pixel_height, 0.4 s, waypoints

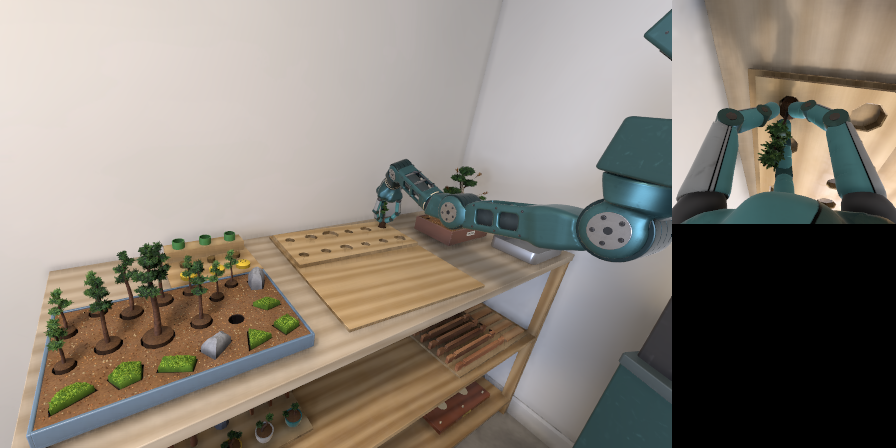R 224 420 1150, -2 97 22, 7 22 -97, 13, tips 0 -15 152, 13 8 152, -13 7 152. Base. Camera 477, 4 37 93, 99 -10 0

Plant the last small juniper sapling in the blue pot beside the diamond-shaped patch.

R382217057500500500489t500507500i496498500m504498500 B500500500
